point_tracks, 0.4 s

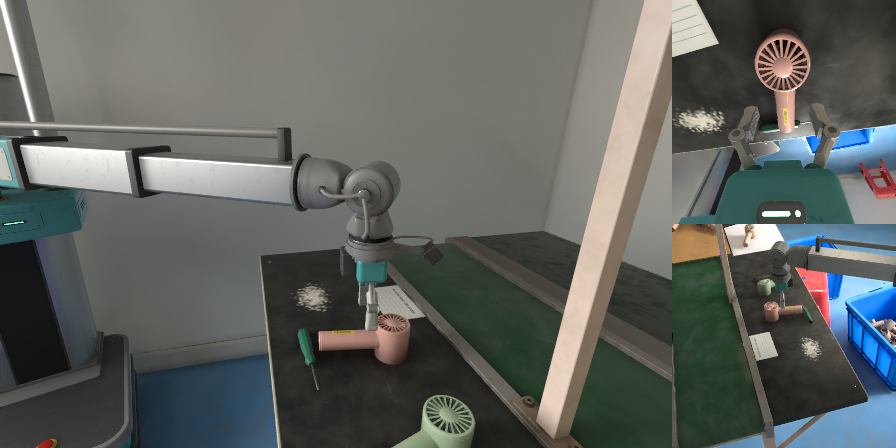R 48 137 509, -1 95 31, 8 31 -95, 56. Camera 1112, 1 -95 -31
0: (369.4, 239.0, 0.471)
1: (362.4, 298.8, 0.545)
2: (370.9, 327.0, 0.473)

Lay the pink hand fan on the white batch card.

0: (368.5, 257.1, 0.480)
1: (361.7, 313.6, 0.553)
2: (370.0, 343.4, 0.481)
